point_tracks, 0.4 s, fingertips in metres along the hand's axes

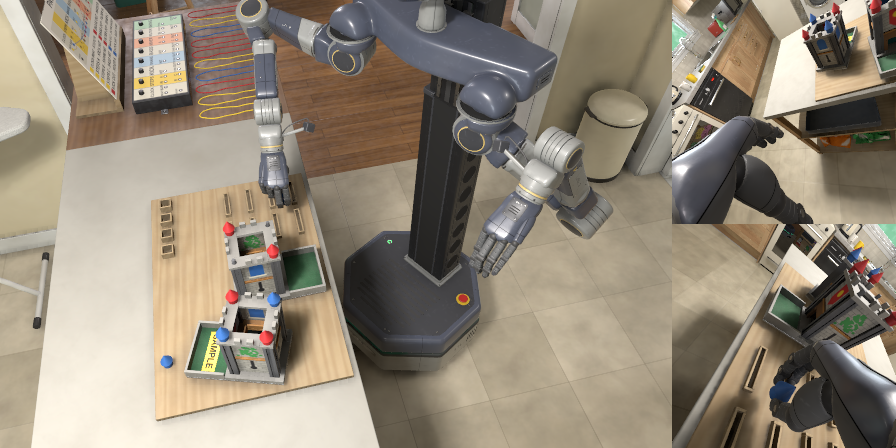R -142 -70 1564, 3 64 77, 9 76 -64, 15, tips 15 32 124, 24 62 125, 6 61 126, -9 41 58, -21 41 52. L 320 50 1172, 4 64 77, 74 -53 41, 96, tips 15 12 123, 21 -106 124, 4 -106 125, -13 -107 122, -28 -104 102. Base. Camera 1219, -3 -64 -77
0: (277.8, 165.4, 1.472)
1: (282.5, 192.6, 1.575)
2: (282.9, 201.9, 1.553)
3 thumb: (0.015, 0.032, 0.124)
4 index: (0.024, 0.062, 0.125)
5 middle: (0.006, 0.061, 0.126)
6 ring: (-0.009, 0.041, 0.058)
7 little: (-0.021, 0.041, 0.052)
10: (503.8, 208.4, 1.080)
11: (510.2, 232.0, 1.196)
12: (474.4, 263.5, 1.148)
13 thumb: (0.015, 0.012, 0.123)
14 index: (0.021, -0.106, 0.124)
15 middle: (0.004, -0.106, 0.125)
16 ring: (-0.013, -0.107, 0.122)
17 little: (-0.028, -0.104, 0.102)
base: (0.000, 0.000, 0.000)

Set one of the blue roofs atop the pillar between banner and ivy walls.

0: (271.4, 154.1, 1.383)
1: (277.3, 186.1, 1.480)
2: (276.7, 191.8, 1.467)
3 thumb: (0.016, 0.046, 0.120)
4 index: (0.023, 0.056, 0.124)
5 middle: (0.006, 0.053, 0.122)
6 ring: (-0.010, 0.041, 0.057)
7 little: (-0.021, 0.041, 0.051)
10: (503.9, 208.5, 1.080)
11: (510.2, 232.1, 1.196)
12: (474.4, 263.6, 1.148)
